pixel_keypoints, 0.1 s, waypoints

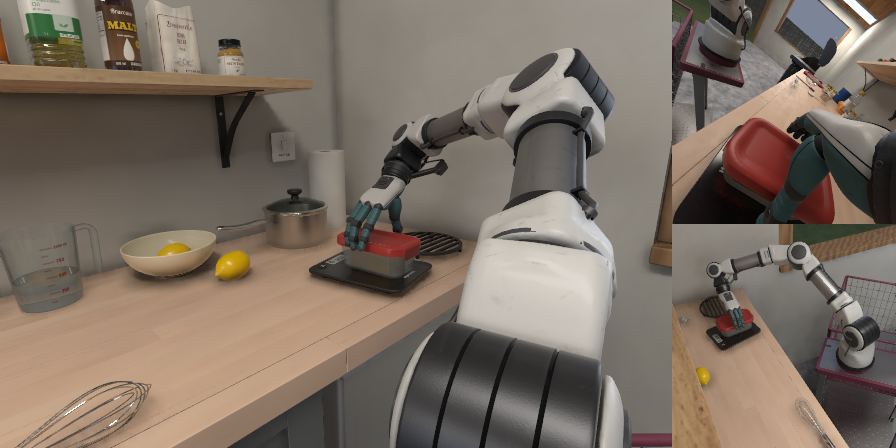R 88 38 816, -7 98 18, -67 9 -74, 96, tips 16 -22 118, 21 114 120, 4 113 122, -12 113 118. Camera 1239, -3 -97 -26

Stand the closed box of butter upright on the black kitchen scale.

R547438499t499501500i500499500m500500499r500501499
